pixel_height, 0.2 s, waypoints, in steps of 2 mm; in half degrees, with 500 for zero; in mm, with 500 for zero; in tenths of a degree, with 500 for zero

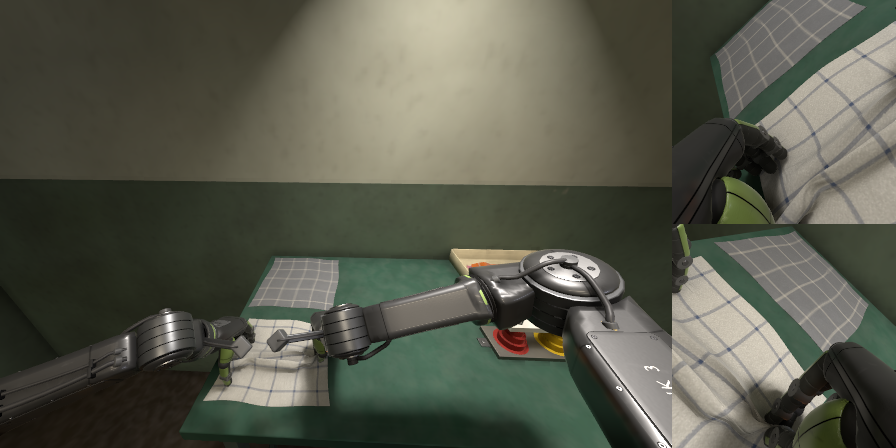R -36 484 333, -7 100 0, -22 -1 98, 0, tips 15 34 123, 21 47 125, 7 51 125, -13 47 122, -28 49 109. L -218 492 324, 1 100 0, -12 0 -99, 78, tips 15 1 125, 21 -95 126, 4 -89 125, -13 -95 122, -28 -94 108. Base. Camera 1307, 0 44 90, 100 0 0

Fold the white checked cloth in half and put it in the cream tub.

R319350412t505537482i497478488m498490494r500502500l500501500 L239357406499502500518t500512498i500490499m499466496r500489499l500489494 B500500500
